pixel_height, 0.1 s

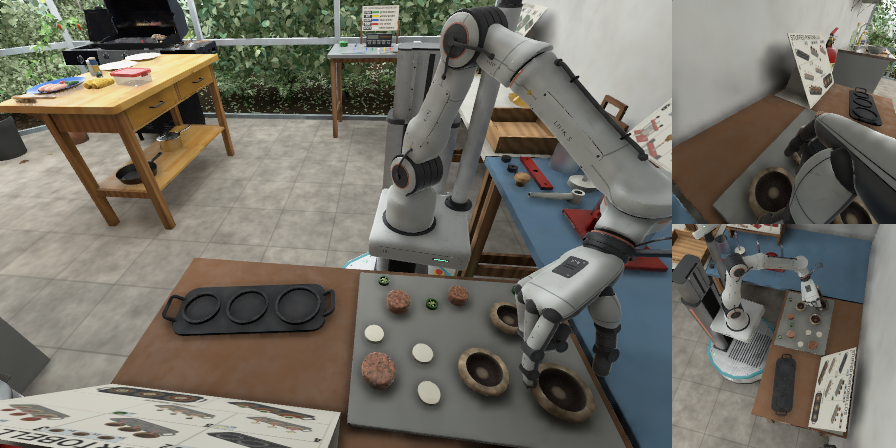R 349 503 241, 7 88 -47, -99 0 -15, 68, tips 22 6 177, 21 127 178, 9 62 106, -14 57 94, -30 55 85. Camera 580, -2 63 78, 100 3 0

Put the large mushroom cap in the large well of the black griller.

R566376066501500501499t500500500i500500500m500500500r500500500l500500500
